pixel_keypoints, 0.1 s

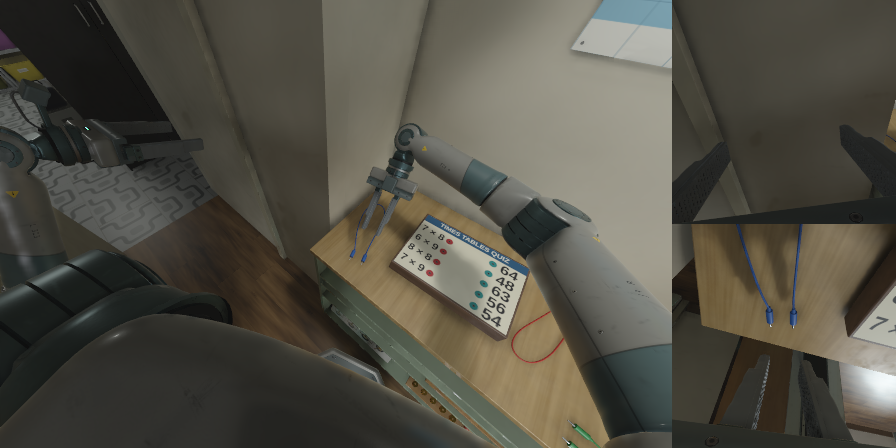R 107 12 664, -34 88 34, 84 44 -31, 34. L -366 -209 527, 57 -38 73, 80 45 -39, 128. Base. Camera 1470, 0 -60 -80

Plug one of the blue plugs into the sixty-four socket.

R541470562520519552536528557 L279374500362381500329353500 B500500500
